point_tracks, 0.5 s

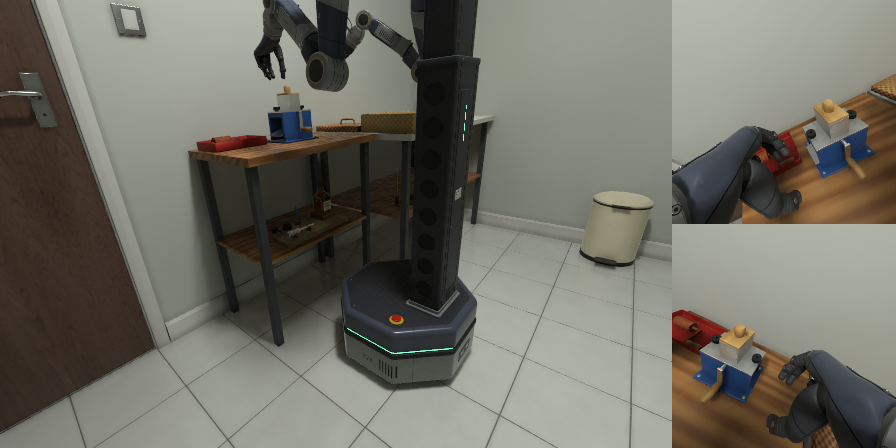R -13 -633 1303, -17 96 23, -73 -28 62, 49, tips 15 15 124, 24 79 125, 7 79 125, -10 40 66, -22 39 59. L -214 -537 1100, 18 80 58, 75 26 -60, 50, tips 15 -15 124, 24 -79 125, 6 -79 125, -10 -40 66, -21 -39 60. Base. Camera 950, -6 -93 -37
0: (336.8, 44.4, 1.276)
1: (337.9, 74.8, 1.281)
2: (326.1, 75.2, 1.324)
3: (0.015, 0.015, 0.124)
4: (0.024, 0.079, 0.125)
5: (0.007, 0.079, 0.125)
6: (-0.010, 0.040, 0.066)
7: (-0.022, 0.039, 0.059)
10: (265.3, 35.9, 1.031)
11: (281.9, 73.8, 1.079)
12: (269.6, 74.4, 1.121)
13: (0.015, -0.015, 0.124)
14: (0.024, -0.079, 0.125)
15: (0.006, -0.079, 0.125)
16: (-0.010, -0.040, 0.066)
17: (-0.021, -0.039, 0.060)
base: (0.000, 0.000, 0.000)

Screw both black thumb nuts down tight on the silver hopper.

done
